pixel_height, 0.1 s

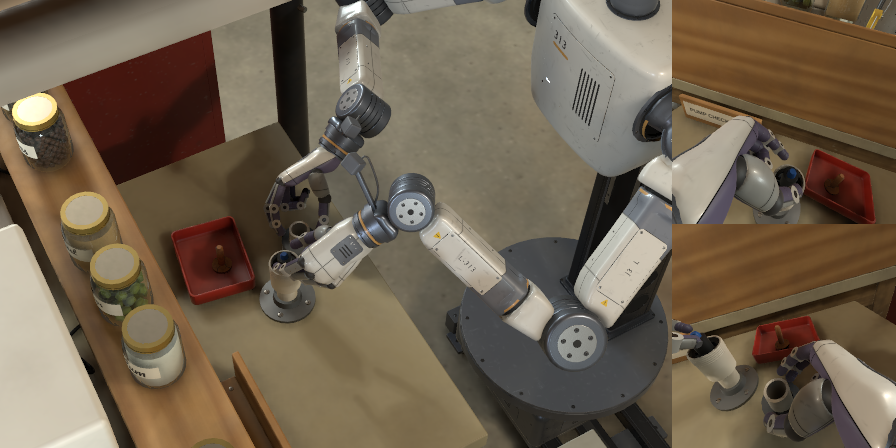R -76 1501 1107, -2 67 -74, -100 0 2, 48, tips 15 14 124, 24 77 125, 6 78 126, -10 40 66, -21 39 60. L -88 1412 987, -64 67 38, 51 0 86, 22, tips 15 -19 124, 15 -69 126, 6 -44 68, -10 -41 61, -22 -40 55. Camera 1547, -1 80 60, 100 1 0

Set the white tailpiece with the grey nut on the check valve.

R299229044500500500492t500504500i500495500m500494500r500500500l500500500 L301256153500500500510t500504500i500490499m500499504r500500502l500500502
